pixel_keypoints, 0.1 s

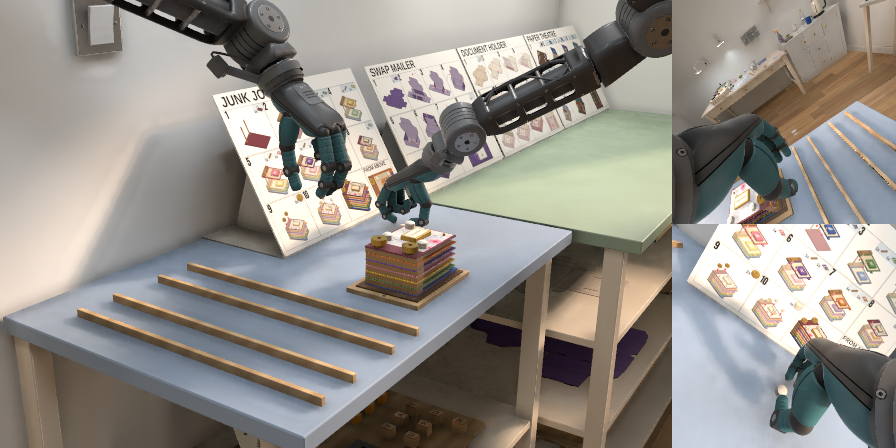R 126 4 1535, 0 95 31, -82 -18 55, 14, tips 17 27 106, 17 67 108, 6 44 74, -10 40 66. L -35 -55 1123, -1 95 31, -82 -18 54, 33, tips 15 -23 124, 24 -71 125, 6 -71 125, -10 -40 66. Base. Camera 496, 0 -95 -32

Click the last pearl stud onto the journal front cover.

R568415501574510501556505503t499499500i500500500m500500500r500500500 L473309500460435499488444501t501500500i500500500m500500499r500500499 B500500500
